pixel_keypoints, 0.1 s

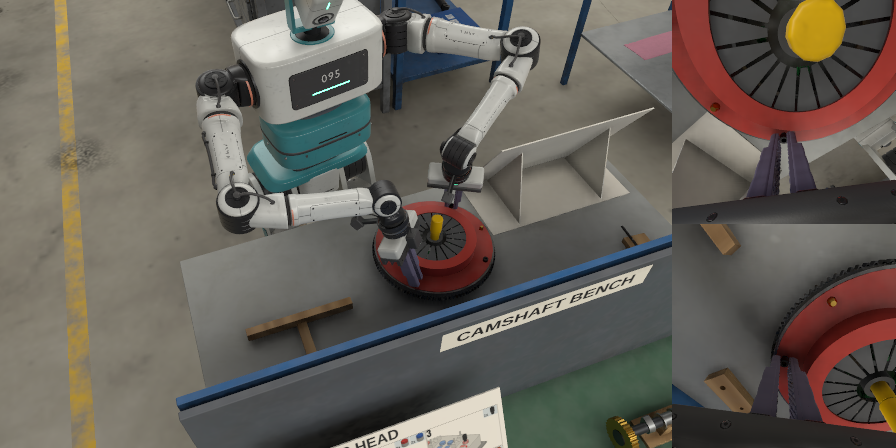R 187 128 1380, 33 70 63, 40 -71 58, 12. L 303 -56 1531, 12 40 91, -98 -12 18, 11. Base. Camera 1203, -5 -65 -75

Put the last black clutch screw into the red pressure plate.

R571524501574584503581577495 L616429505610465501618468501 B500500500
